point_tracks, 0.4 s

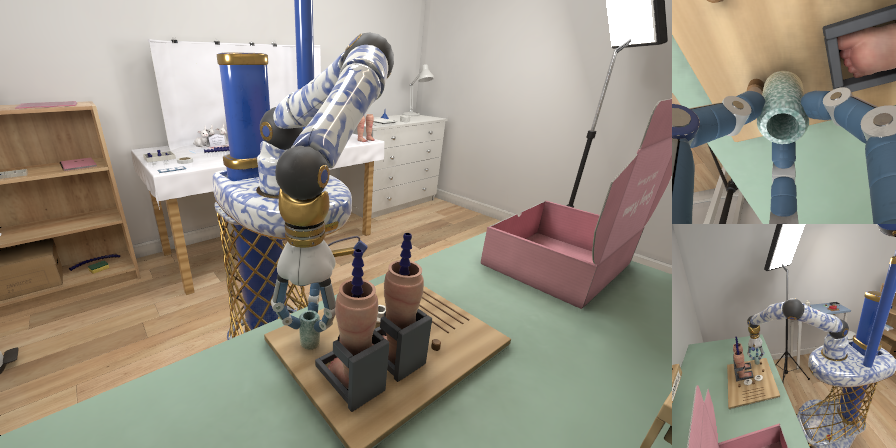R -45 158 598, 1 91 41, -19 40 -89, 28, tips 0 -23 146, 19 11 146, -19 11 146. Base. Camera 468, 0 -91 -41
0: (305.3, 254.5, 0.549)
1: (311.8, 308.1, 0.619)
2: (304.3, 326.4, 0.576)
3: (0.000, -0.023, 0.146)
4: (0.019, 0.011, 0.146)
5: (-0.019, 0.011, 0.146)
base: (0.000, 0.000, 0.000)

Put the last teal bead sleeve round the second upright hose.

0: (311.8, 208.3, 0.511)
1: (317.0, 272.9, 0.576)
2: (312.3, 284.6, 0.546)
3: (0.000, -0.008, 0.140)
4: (-0.002, -0.001, 0.135)
5: (0.001, 0.000, 0.136)
